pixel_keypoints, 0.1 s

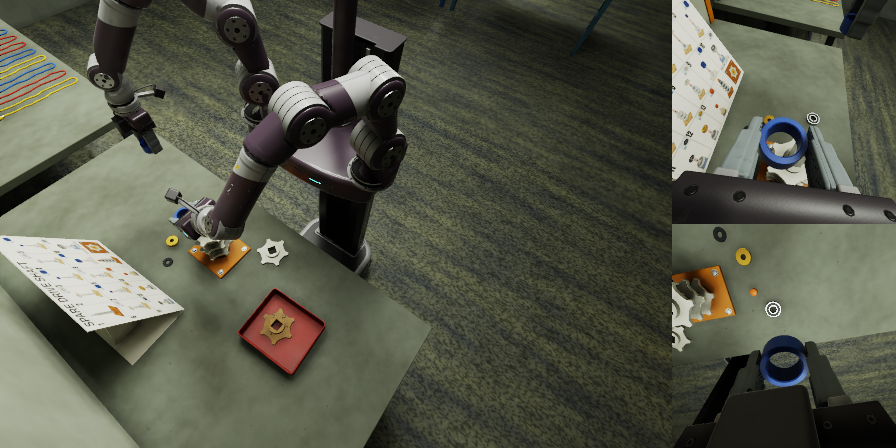R -536 -231 918, -4 52 85, -80 -52 29, 47. L -388 -23 813, -71 -10 70, 55 -70 46, 47. Base. Camera 1001, 4 -52 -85

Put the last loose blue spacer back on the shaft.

R293328500321386502309372498 L370473518360455515343477522
